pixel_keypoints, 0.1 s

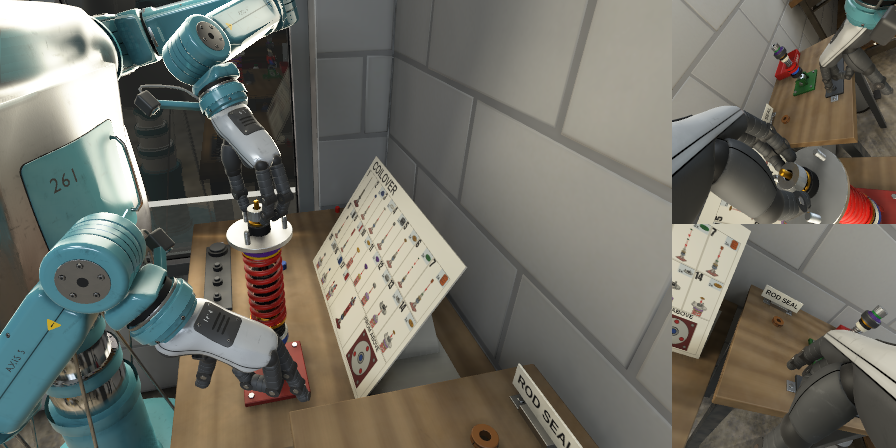R -94 183 492, 2 78 62, 99 8 -14, 72, tips 15 -12 123, 16 105 124, 6 44 74. L -110 -21 609, 0 86 51, -79 -32 53, 33, tips 15 -22 124, 24 -70 125, 6 -71 125. Base. Camera 1329, 0 -86 -51

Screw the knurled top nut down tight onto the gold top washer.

R398638500380732499453748501t500500500i500500500m500500500 L412351498404473485439479512t500500500i500500500m499500500 B500500500
